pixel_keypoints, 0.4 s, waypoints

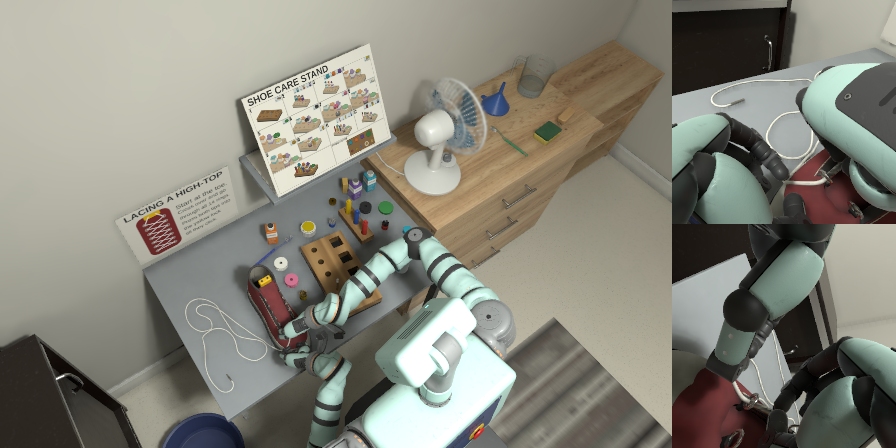R -143 309 1483, -37 20 91, -83 35 -42, 0, tips 15 32 90, 16 44 91, 5 36 57. L -122 351 1474, -13 -26 96, 93 -37 3, 6, tips 15 -26 90, 15 -53 92, 5 -37 62. Base. Camera 1505, 3 -55 -83

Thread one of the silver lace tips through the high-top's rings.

R463658499453654499447658500t500502499i500499499m500500500 L461715499463678498452684498t500500500i500500500m500500500 B500500500
